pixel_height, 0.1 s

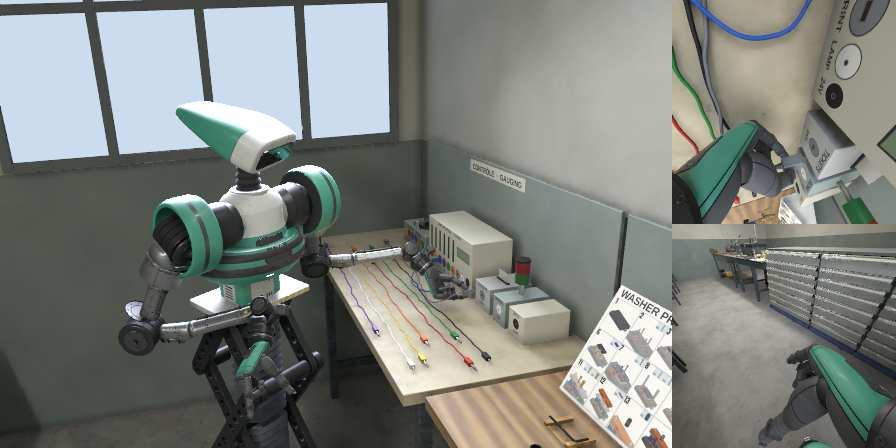R -186 759 1096, 43 80 -41, -70 1 -72, 72, tips 15 -12 123, 15 106 124, 6 43 74, -10 40 66, -22 39 60. L 383 779 1684, 80 1 -61, 1 -100 0, 5, tips 15 -33 124, 15 -61 126, 6 -45 63, -10 -43 56, -22 -42 51. Base. Camera 850, -1 30 95, 100 5 0

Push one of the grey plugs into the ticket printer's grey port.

R269400091500500500499t500500500i500500500m500500500r500500500l500500500 L467295054500500500495t501490497i502511497m500500500r500500500l500500500 B500500500
